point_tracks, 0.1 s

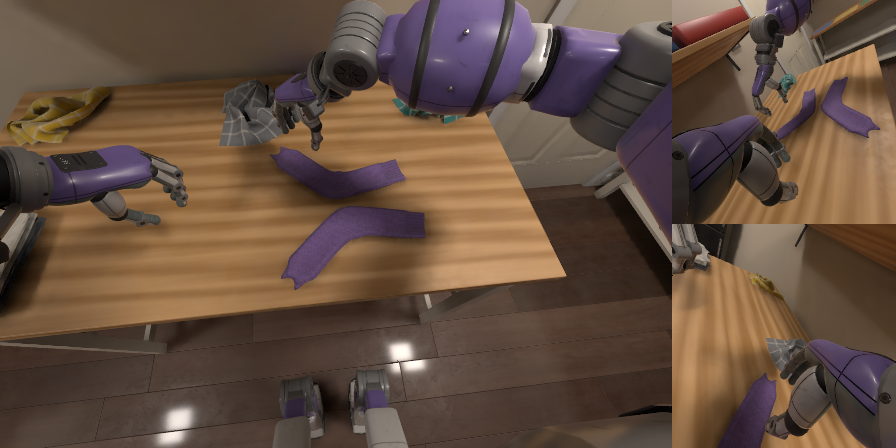R -67 -169 525, -1 45 89, -78 -57 27, 56, tips 15 11 124, 21 82 126, 4 82 125, -12 83 121. L -257 -24 414, 6 39 92, -67 69 -25, 29, tips 15 -25 124, 21 -69 125, 4 -69 125, -13 -69 121. Base. Head -6 63. Camera 1301, 0 -45 -89
0: (291.4, 75.5, 0.417)
1: (314.8, 143.6, 0.514)
2: (285.2, 124.6, 0.535)
3: (0.015, 0.011, 0.124)
4: (0.021, 0.082, 0.126)
5: (0.004, 0.082, 0.125)
6: (-0.012, 0.083, 0.121)
10: (95.3, 159.0, 0.304)
11: (150.0, 218.6, 0.408)
12: (177.2, 196.3, 0.420)
13: (0.015, -0.025, 0.124)
14: (0.021, -0.069, 0.125)
15: (0.004, -0.069, 0.125)
16: (-0.013, -0.069, 0.121)
base: (0.000, 0.000, 0.000)
head: (-0.098, 1.100)

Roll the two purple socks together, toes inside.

0: (285.7, 91.5, 0.447)
1: (309.0, 152.8, 0.544)
2: (280.7, 134.5, 0.565)
3: (0.015, 0.011, 0.125)
4: (0.021, 0.083, 0.126)
5: (0.004, 0.082, 0.126)
10: (95.2, 159.1, 0.304)
11: (150.0, 218.7, 0.408)
12: (177.3, 196.4, 0.420)
13: (0.015, -0.025, 0.125)
15: (0.004, -0.070, 0.125)
head: (-0.098, 1.098)
